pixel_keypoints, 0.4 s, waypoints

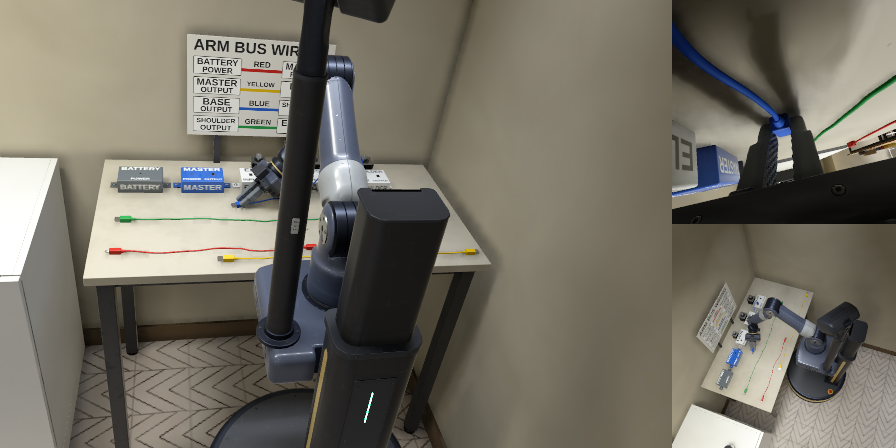R -264 -66 1621, -75 66 3, 46 56 -69, 15. Base. Camera 911, 15 -82 -56

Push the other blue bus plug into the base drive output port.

R447406496414446495417452501
